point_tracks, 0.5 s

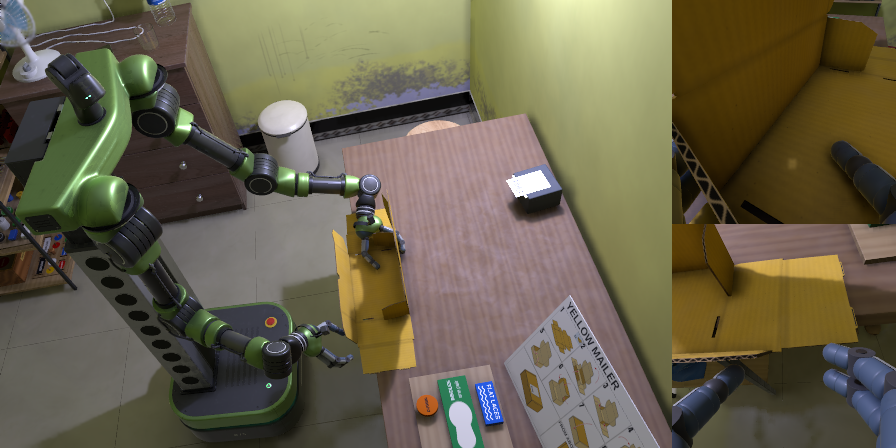R 21 339 1725, 81 23 54, 16 80 -58, 63, tips 0 -41 146, 12 39 147, -12 39 147. L 164 101 1919, 53 80 -26, -84 52 -12, 76, tips 0 47 146, 12 -46 146, -12 -46 146. Base. Camera 2339, -16 -62 -77
0: (306.6, 339.0, 1.660)
1: (339.9, 331.2, 1.749)
2: (344.9, 358.4, 1.701)
3: (0.000, -0.041, 0.146)
4: (0.012, 0.039, 0.147)
5: (-0.012, 0.039, 0.147)
10: (366.7, 224.5, 1.951)
11: (375.0, 263.8, 1.913)
12: (400.8, 247.5, 1.925)
13: (0.000, 0.047, 0.146)
14: (0.012, -0.046, 0.146)
15: (-0.012, -0.046, 0.146)
base: (0.000, 0.000, 0.000)

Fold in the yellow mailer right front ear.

0: (335.8, 316.4, 1.639)
1: (358.3, 307.7, 1.749)
2: (366.0, 335.5, 1.711)
4: (0.012, 0.040, 0.147)
10: (365.8, 227.7, 1.958)
11: (374.0, 267.4, 1.924)
12: (400.6, 249.9, 1.934)
13: (0.000, 0.052, 0.145)
14: (0.012, -0.045, 0.147)
15: (-0.012, -0.047, 0.146)
